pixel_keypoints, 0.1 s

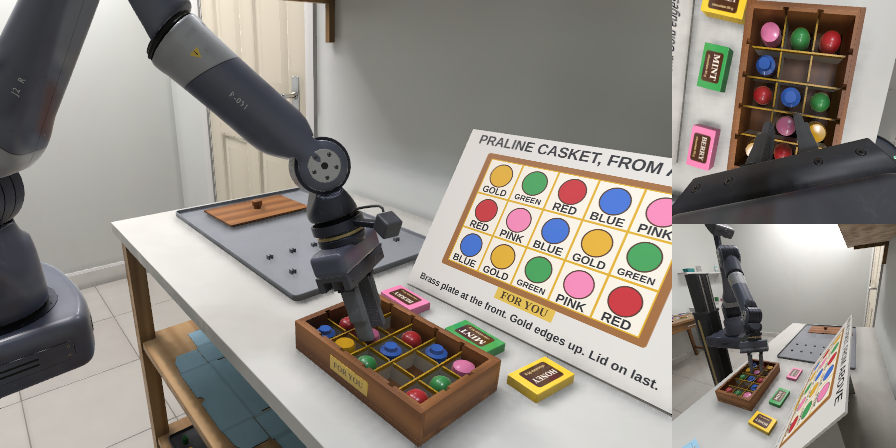R 47 135 638, 31 94 17, -45 30 -84, 30. Base. Camera 393, 1 -94 -34

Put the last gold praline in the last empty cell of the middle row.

R506525500540635500526662500 B500500500
